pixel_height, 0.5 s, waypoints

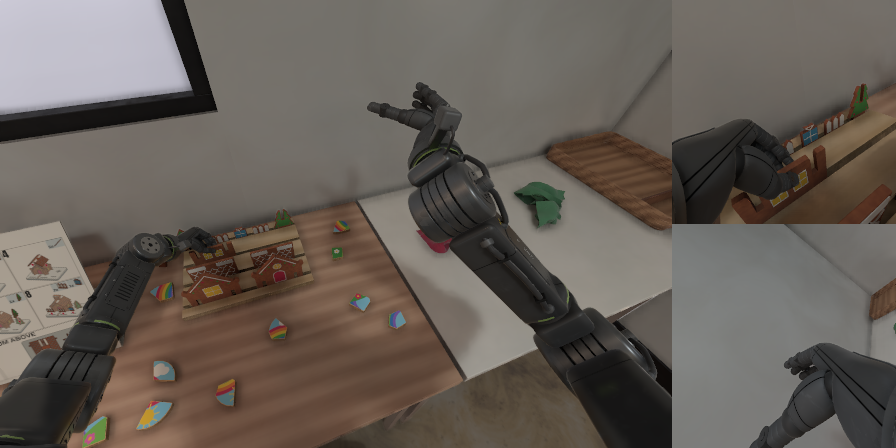R 93 180 428, -62 -11 78, 78 1 62, 81, tips 13 -10 103, 18 89 104, 3 90 105, -11 90 102, -24 88 86. L -349 633 508, 47 87 16, 18 9 -98, 3, tips 13 -32 104, 17 -49 105, 3 -46 106, -11 -43 103, -23 -43 92. Base. Camera 701, 0 72 69, 100 0 0

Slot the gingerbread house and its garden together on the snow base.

R398098521500500500500 L206235118500499499497t501487495i500506498m500504498r501504498l500500500 B500500500
